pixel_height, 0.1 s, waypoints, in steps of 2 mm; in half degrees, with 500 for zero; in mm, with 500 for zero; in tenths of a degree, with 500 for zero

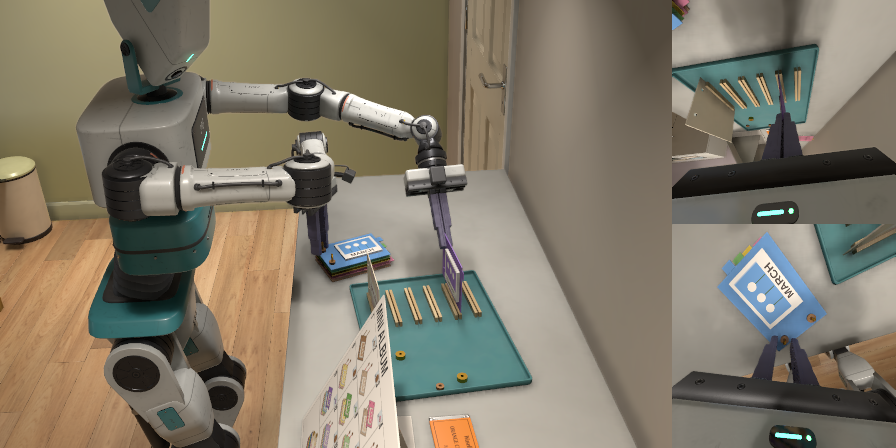R -90 894 1501, 0 100 0, -45 0 -89, 24. L 189 815 1360, 9 71 -70, 99 0 12, 1. Base. Camera 1761, -3 49 87, 100 6 0

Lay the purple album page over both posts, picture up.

R319245434 L446201522493489507499 B500500500
